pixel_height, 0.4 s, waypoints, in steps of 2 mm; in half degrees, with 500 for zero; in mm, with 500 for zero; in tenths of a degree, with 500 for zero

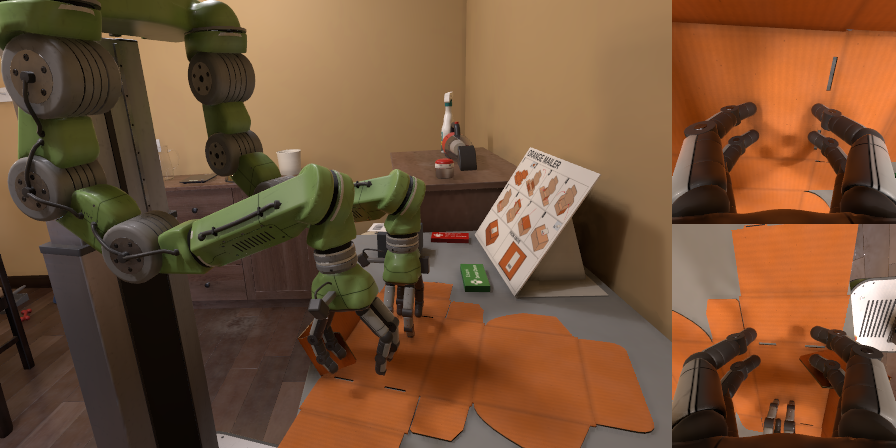R 8 383 570, 15 99 -5, -91 16 37, 59, tips 18 -38 146, 18 38 147, -18 39 146, -18 -38 147. L 106 437 771, 1 100 -1, 36 0 93, 61, tips 19 38 147, 18 -39 147, -18 -38 147, -18 38 146. Base. Camera 1255, -2 29 96, 100 7 0

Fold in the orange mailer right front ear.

R339377437518537498501t500499500i500500500m500500501r500500500 L408317411501502501498t500500500i500502502m500501500r500495501 B500500500
